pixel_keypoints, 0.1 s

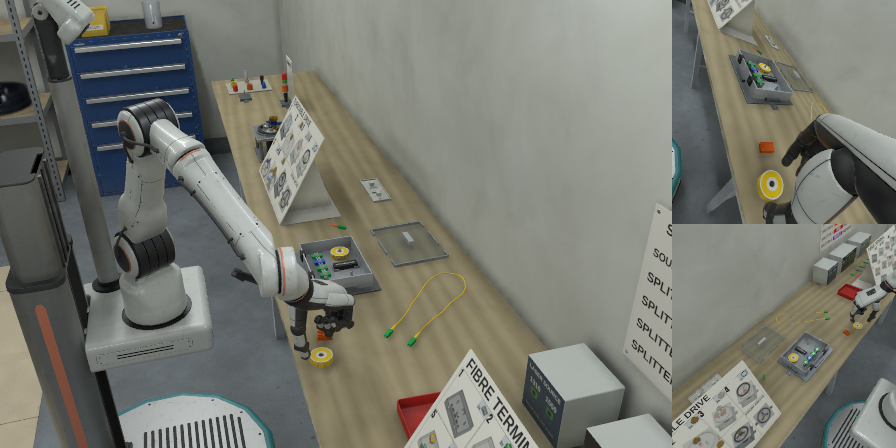R -40 249 1396, 3 87 49, 57 -41 71, 39, tips 21 25 176, 21 108 178, 9 62 105, -14 57 94, -30 56 85. Base. Camera 952, -4 -87 -48

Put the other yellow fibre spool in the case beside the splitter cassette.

R478605501471685499489661502t500500500i500500500m500500500r500500500l500500500 B500500500
